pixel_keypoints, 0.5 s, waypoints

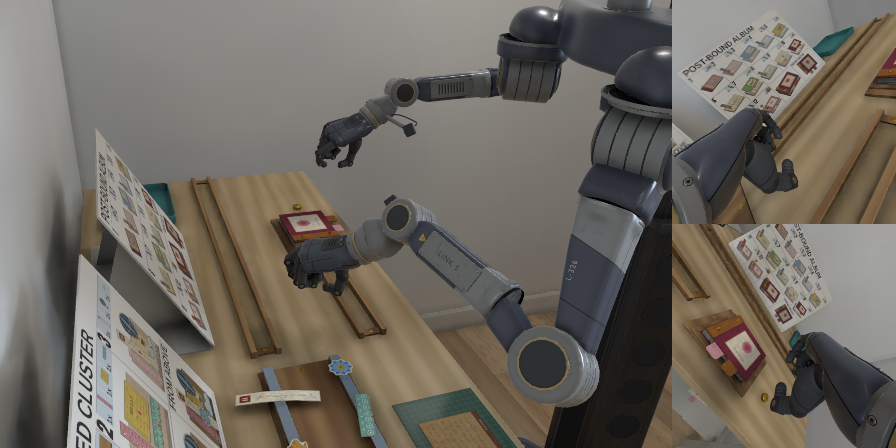R -13 -130 1387, -38 75 54, -79 5 -62, 20, tips 16 23 106, 17 72 107, 6 44 74, -10 40 66, -21 39 59. L -43 112 1060, -26 77 58, 94 33 -3, 21, tips 16 -22 107, 17 -72 107, 6 -43 74, -10 -40 66, -22 -39 60. Base. Camera 639, 4 -90 -44

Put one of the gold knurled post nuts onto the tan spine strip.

R514351500499415499488415502t500500500i500500500m500500500r500500500l500499500 L493562410485645420459641405t500500500i500500500m500500500r499500500l500500500 B500500500
